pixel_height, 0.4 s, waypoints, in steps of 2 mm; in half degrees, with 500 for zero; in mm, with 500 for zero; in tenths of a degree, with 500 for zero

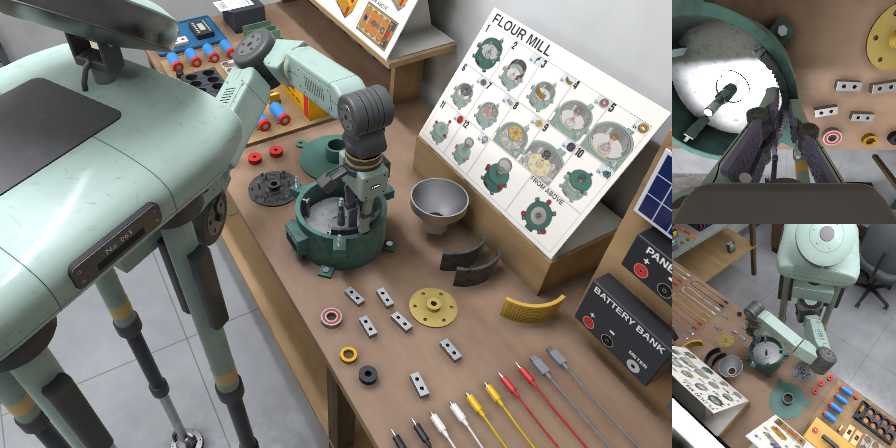R 43 736 728, 0 100 0, 47 0 -88, 10. Base. Camera 1651, 0 71 70, 100 0 0

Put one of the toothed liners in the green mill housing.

R360221456500500500491
